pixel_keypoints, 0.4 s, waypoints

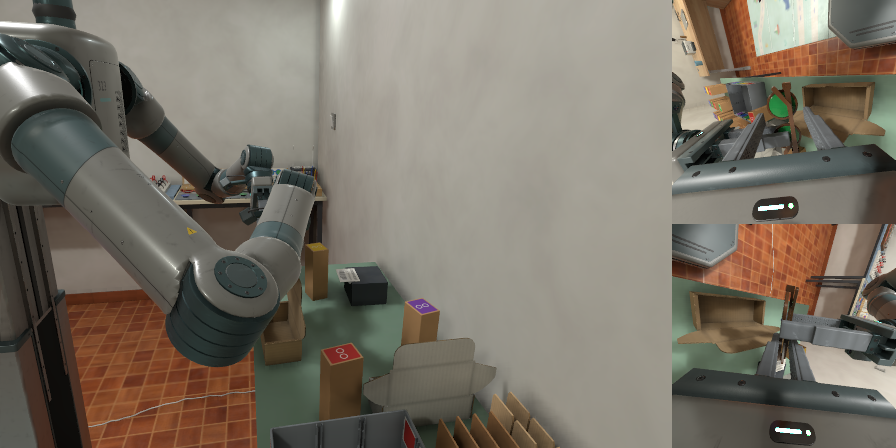R -129 58 978, -21 45 87, -17 -89 43, 18. L -163 62 976, 17 89 -42, -21 45 87, 72. Base. Camera 619, 3 -95 -31

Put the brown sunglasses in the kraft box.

R450501500446544501444526498 L425456518428531520431510521 B500500500
